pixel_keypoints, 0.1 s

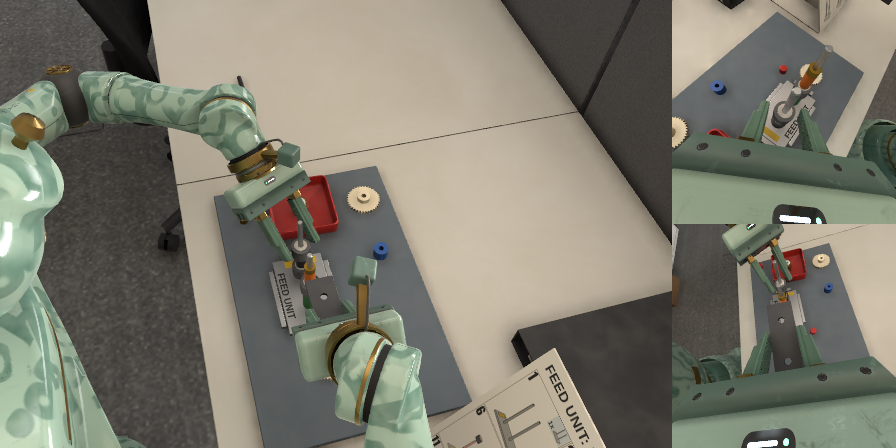R -7 110 744, -22 -15 96, 96 -21 18, 35. L -56 29 911, 45 85 27, -75 52 -40, 41. Camera 866, 3 -58 -81

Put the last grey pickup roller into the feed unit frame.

R518685500485637504501631495 L412397500
